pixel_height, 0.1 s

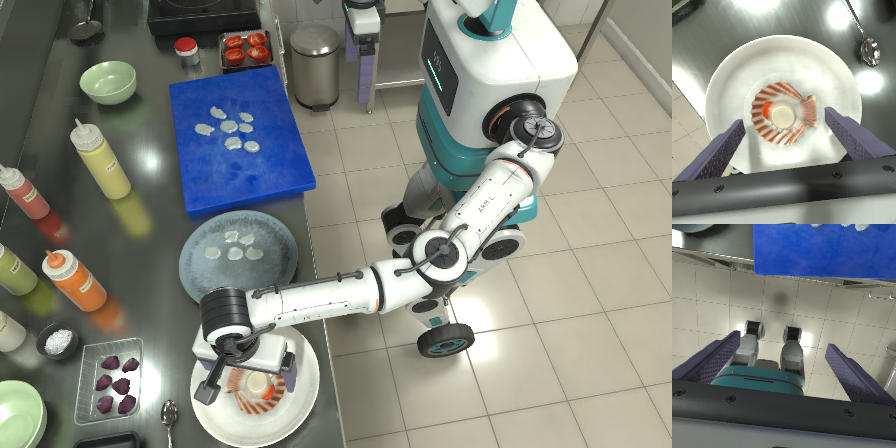R 46 644 827, 0 100 0, -17 0 99, 128. L -139 832 253, 0 100 0, -98 0 18, 120. Camera 885, 0 82 57, 100 0 0

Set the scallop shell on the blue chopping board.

R356075240500500500500 L255379034500500500500
